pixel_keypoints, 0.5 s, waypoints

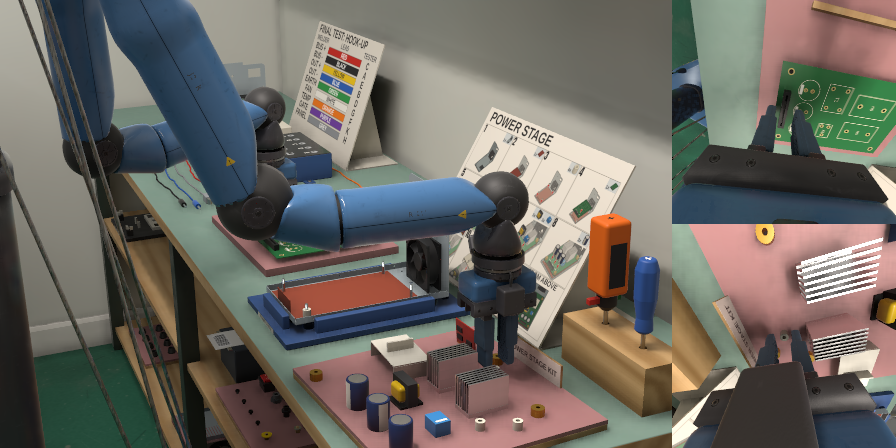R 218 179 1459, 2 94 33, -93 14 -33, 22. L -119 7 1941, 3 94 33, 92 -16 36, 24. Base. Camera 704, -3 -94 -33

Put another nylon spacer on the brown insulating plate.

R658588504670704503643712504 L431410500 B500500500
